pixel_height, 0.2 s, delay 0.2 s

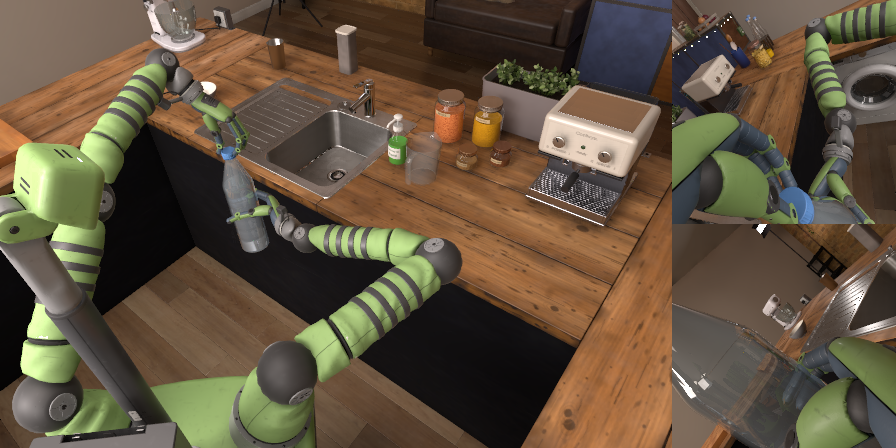R -361 925 1064, -99 8 14, 14 -2 99, 77, tips 13 -4 146, 21 87 144, 5 88 145. L -350 732 1083, 0 100 0, -99 0 16, 30, tips 14 -22 147, 23 -68 144, 6 -66 144. Camera 1110, -6 69 72, 100 8 0

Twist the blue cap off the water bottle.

R235207189501500499482t503540503i500471494m501485496 L225151368500448500483t505457494i497527489m500517493
